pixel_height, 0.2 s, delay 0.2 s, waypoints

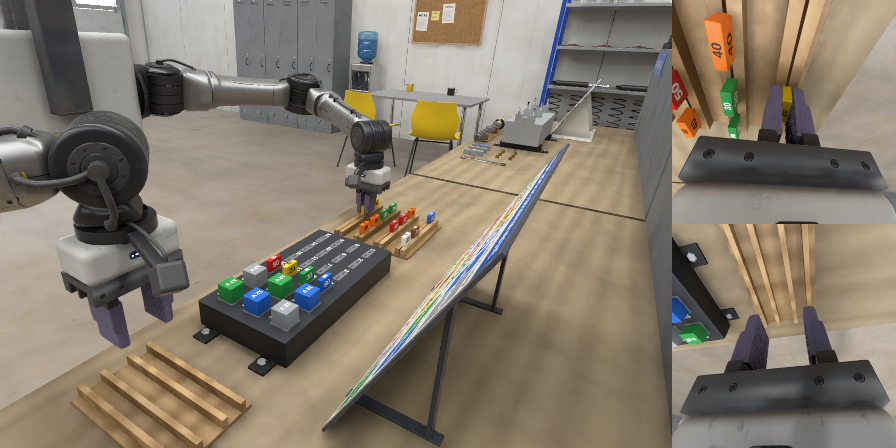R -201 274 357, 0 100 0, -55 0 -84, 40. L 85 370 939, 0 100 1, -84 -1 54, 9. Base. Camera 409, 1 41 91, 100 -3 0

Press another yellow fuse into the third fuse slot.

R135317135 L365199056500499500491 B500500500
